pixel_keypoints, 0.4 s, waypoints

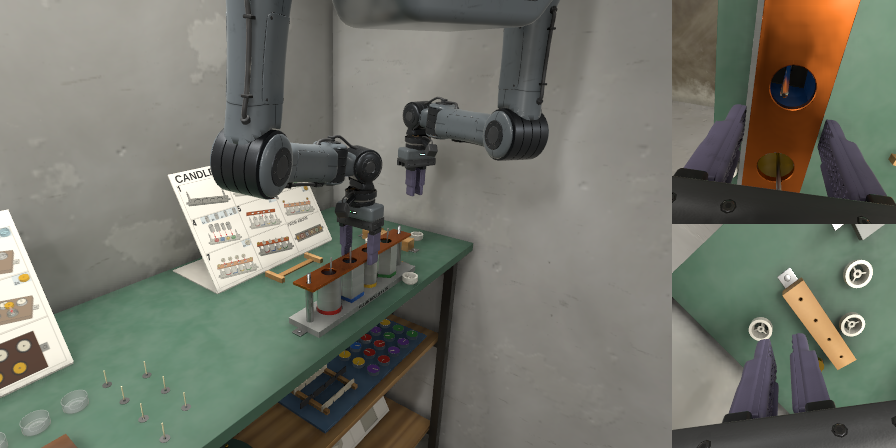R 221 -94 1242, 0 93 36, -91 15 -40, 16. L 53 68 1003, 0 94 35, -78 -22 59, 62. Base. Camera 521, 0 -94 -35

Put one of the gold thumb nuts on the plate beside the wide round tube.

R564405544572465537551465547 L522419490510494480531501498 B500500500
